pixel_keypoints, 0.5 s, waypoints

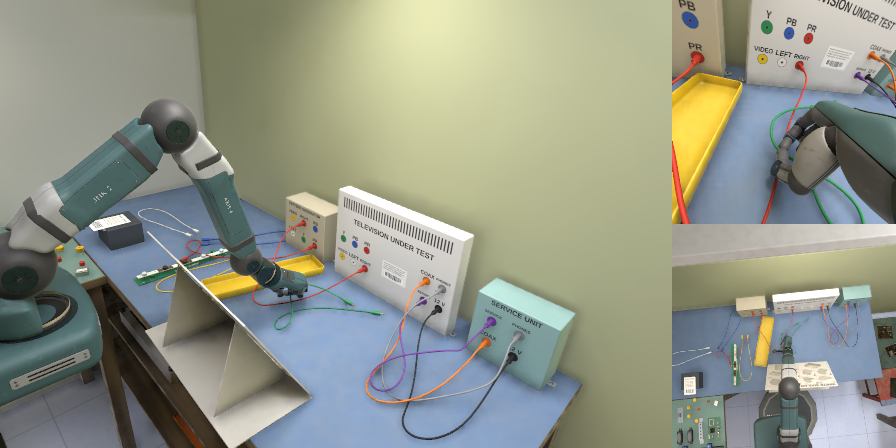R -125 200 1194, -12 63 76, 98 -2 17, 0, tips 18 38 106, 19 52 108, 6 45 63. Base. Camera 720, 5 -90 -43

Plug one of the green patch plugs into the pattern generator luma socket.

R456570500449606499460605501t500489501i498515499m500498508 B500500500
